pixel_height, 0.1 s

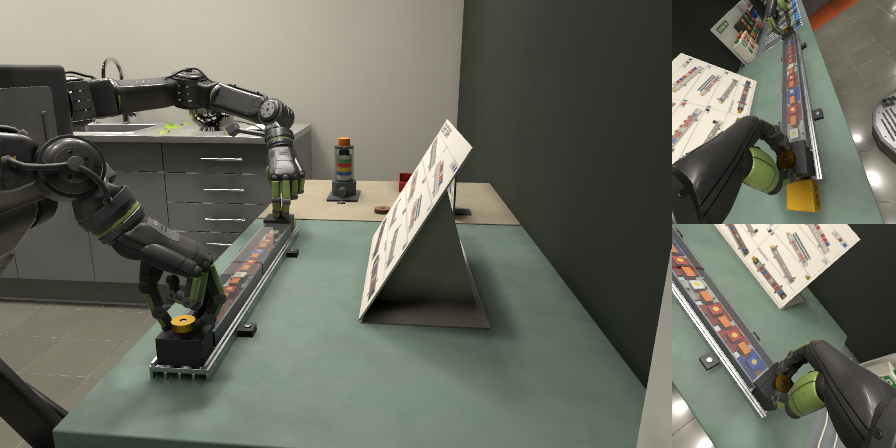R -191 299 614, -1 100 -1, 97 1 26, 20, tips 16 29 124, 24 63 125, 6 66 125, -10 41 57, -22 41 52. L -127 299 1158, -1 100 0, -25 0 97, 21, tips 14 -28 124, 24 -65 125, 6 -65 125, -10 -41 59, -21 -40 53. Base. Camera 368, 0 28 96, 100 0 0

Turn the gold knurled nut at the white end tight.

R183318072499538499485t498517495i498491497m500491497r500500499l500501498 L278209068500538500485t502485496i499508498m500506498r500499499l500499499 B500500500
